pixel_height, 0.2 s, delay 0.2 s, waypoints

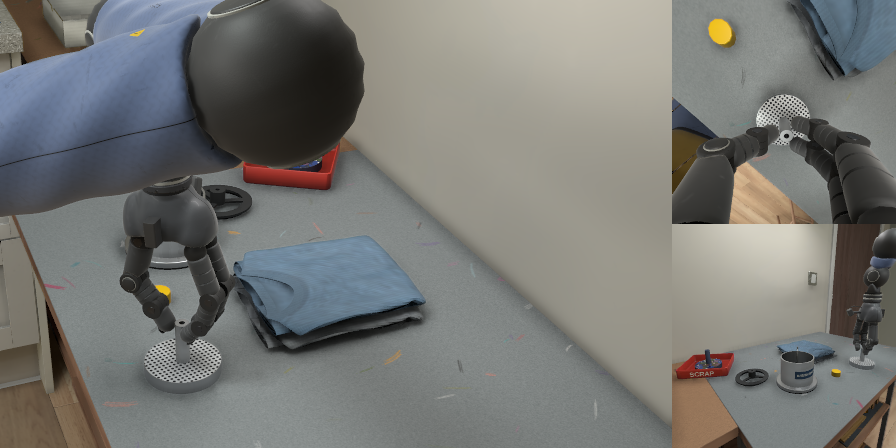R -154 701 1037, 7 100 -3, 95 -7 -31, 14, tips 0 -18 177, 15 18 178, -15 18 178. Camera 776, 2 48 88, 100 -5 0

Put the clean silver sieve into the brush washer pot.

R178319073500500500487t500505500i500492500m500494500
